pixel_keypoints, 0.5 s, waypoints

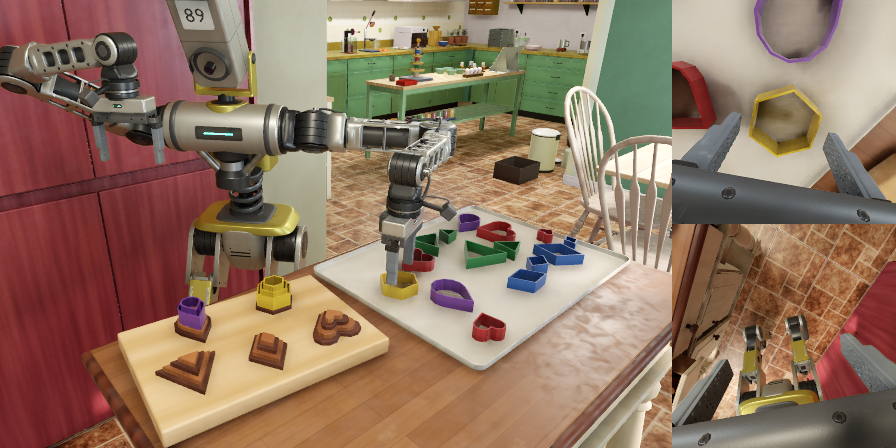R -420 -140 1051, -1 92 40, -99 -7 14, 110. L 130 89 1036, -1 92 40, -45 35 -82, 84. Base. Camera 546, 1 -92 -40

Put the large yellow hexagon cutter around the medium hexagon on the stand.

R288309500 L564506512 B500500500
